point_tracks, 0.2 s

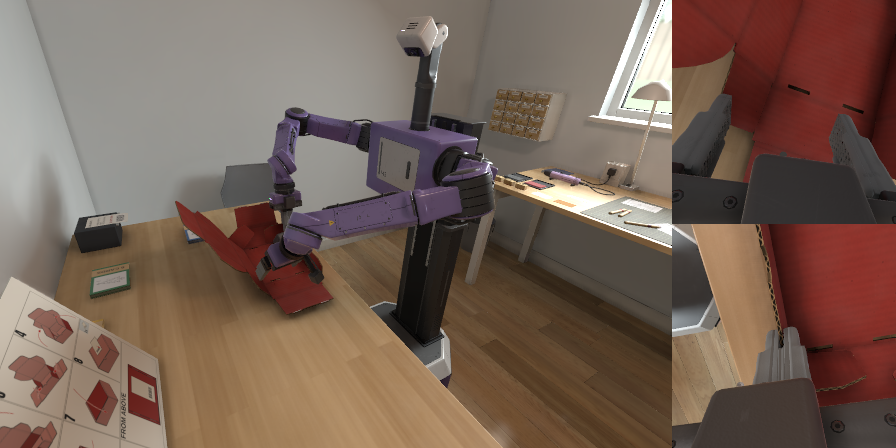R -158 14 1085, 4 95 31, -87 19 -46, 2. L -151 111 846, -42 46 78, 77 -27 58, 86. Base. Camera 579, 3 -89 -45
0: (283.7, 191.8, 1.048)
1: (290.3, 226.6, 1.091)
2: (283.9, 228.0, 1.080)
10: (291.1, 247.0, 0.752)
11: (293.7, 259.0, 0.877)
12: (257.7, 273.2, 0.816)
base: (0.000, 0.000, 0.000)

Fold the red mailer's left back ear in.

0: (283.0, 193.8, 1.054)
1: (289.4, 228.4, 1.096)
2: (283.8, 229.6, 1.086)
10: (289.8, 273.1, 0.767)
11: (286.7, 276.0, 0.892)
12: (252.6, 292.6, 0.826)
